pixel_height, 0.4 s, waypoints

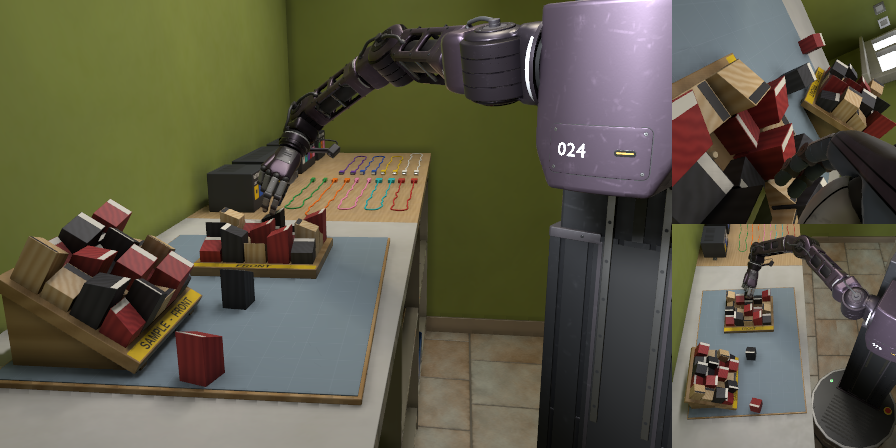R -131 287 1259, -36 93 7, -20 -1 -98, 52, tips 12 7 104, 20 71 105, 5 71 105, -9 34 52, -18 33 47. Base. Camera 393, -1 25 97, 100 2 0

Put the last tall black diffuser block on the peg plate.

R265206119496547490499t500500500i500500500m501500500r500500503l500499503 B500500500
